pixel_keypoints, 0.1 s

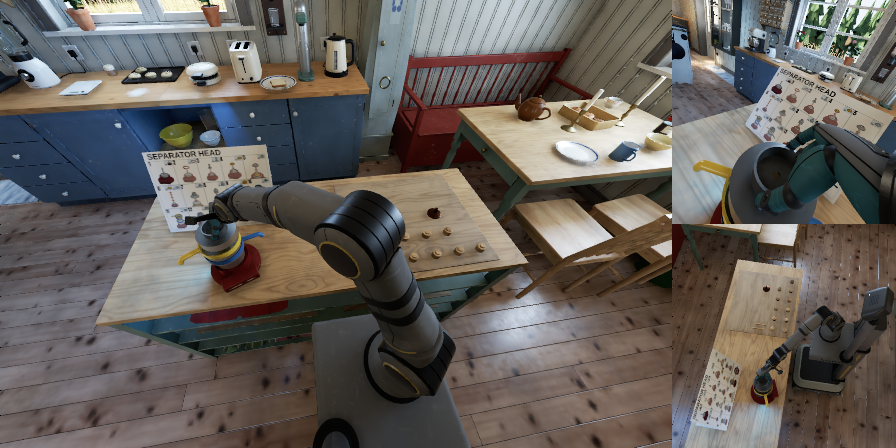R -343 10 627, -43 70 58, -41 -72 56, 39, tips 13 5 105, 13 74 105, 5 38 52. Base. Head -8 52. Camera 724, 0 -62 -79

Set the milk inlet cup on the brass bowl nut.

R383455498379513505377496491t501515499i501485500m500500500 B500510500
